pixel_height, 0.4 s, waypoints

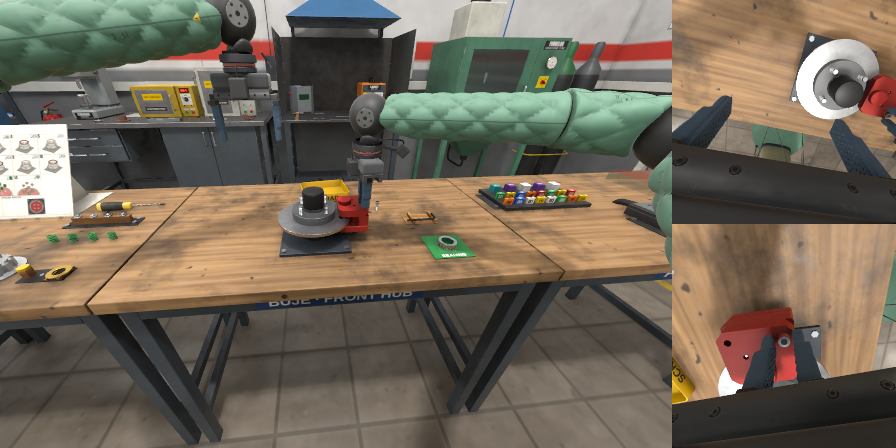R 73 288 578, 0 100 0, 19 0 -98, 20. L -193 122 581, 0 100 0, 99 0 10, 110. Base. Head -6 31. Camera 410, 0 53 85, 100 0 0

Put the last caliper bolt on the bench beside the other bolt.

R363200122500496500480 L250134288 B500500500
